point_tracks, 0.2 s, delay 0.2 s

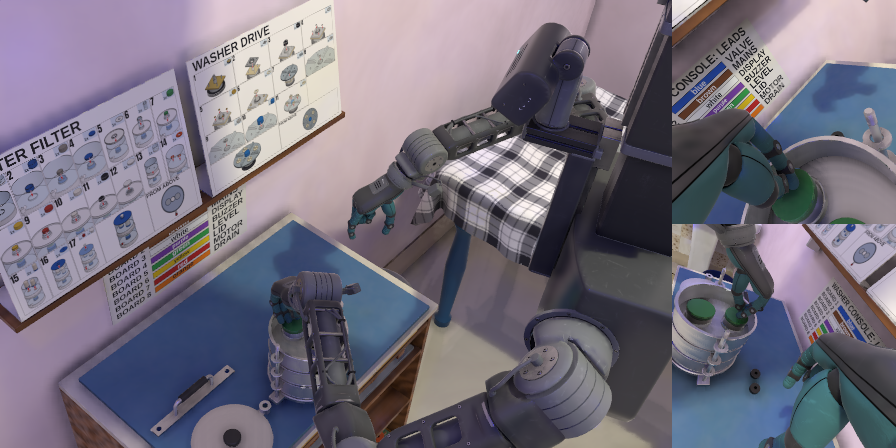R 72 17 1661, -7 73 68, -96 13 -24, 40, tips 15 9 124, 15 84 126, 6 43 74, -10 40 66. L -87 191 1585, -8 72 69, 50 63 -59, 0, tips 14 -51 120, 22 -46 122, 3 -47 123, -13 -51 122. Base. Camera 1390, 7 -73 -68
0: (373.9, 189.0, 1.579)
1: (381.1, 228.9, 1.668)
2: (355.0, 232.6, 1.654)
3: (0.015, 0.009, 0.124)
4: (0.015, 0.084, 0.126)
5: (0.006, 0.043, 0.074)
6: (-0.010, 0.040, 0.066)
10: (295.4, 276.7, 1.501)
11: (295.3, 318.7, 1.579)
12: (290.8, 311.9, 1.590)
13: (0.014, -0.051, 0.120)
14: (0.022, -0.046, 0.122)
15: (0.003, -0.047, 0.123)
16: (-0.013, -0.051, 0.122)
base: (0.000, 0.000, 0.000)

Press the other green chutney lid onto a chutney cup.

0: (374.6, 189.2, 1.578)
1: (381.7, 229.1, 1.668)
2: (355.7, 232.8, 1.653)
3: (0.016, 0.009, 0.124)
5: (0.006, 0.044, 0.073)
6: (-0.010, 0.041, 0.065)
10: (296.8, 270.0, 1.483)
11: (297.0, 313.5, 1.559)
12: (292.4, 306.8, 1.571)
13: (0.019, -0.079, 0.105)
14: (0.019, -0.032, 0.115)
15: (0.005, -0.039, 0.119)
